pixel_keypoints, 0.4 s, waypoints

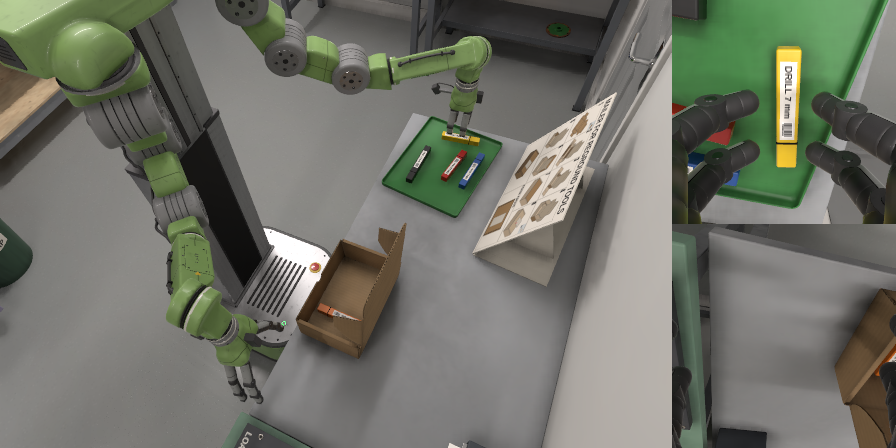R -153 280 975, 32 57 76, 21 -82 53, 126, tips 19 -74 147, 18 74 147, -18 74 147, -18 -74 147. L 360 -288 1400, 8 55 83, 35 -80 49, 32, tips 18 24 145, 18 -23 146, -18 -24 145, -18 23 145. Base. Camera 1900, -9 -55 -83

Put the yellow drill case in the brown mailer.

R397668500415753502435654498t500500500i500500500m500500500r500500500 L629325528625363524622378527t500497501i500504501m500504501r500496501 B500500500
